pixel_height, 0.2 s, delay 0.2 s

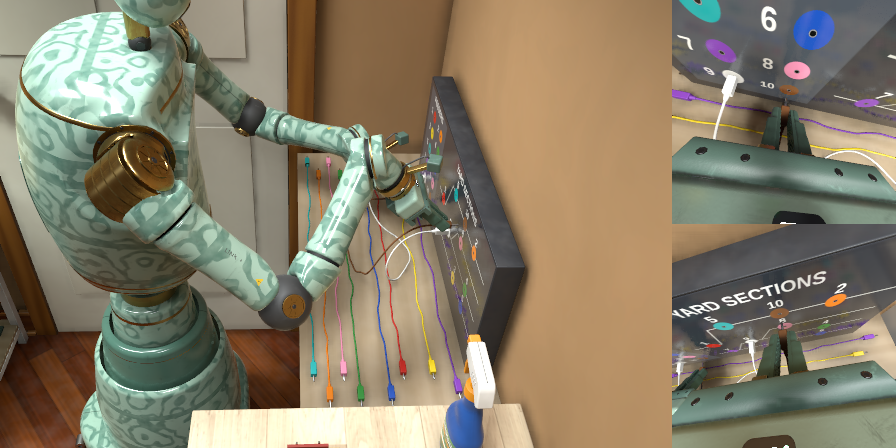R 235 801 935, 71 70 4, 5 1 -100, 11. L 221 964 1218, 71 71 5, 6 1 -100, 11. Base. Camera 1026, 3 66 75, 100 -4 0

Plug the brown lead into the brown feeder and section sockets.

R444219225500500500489 L414194064500500500489 B500500500
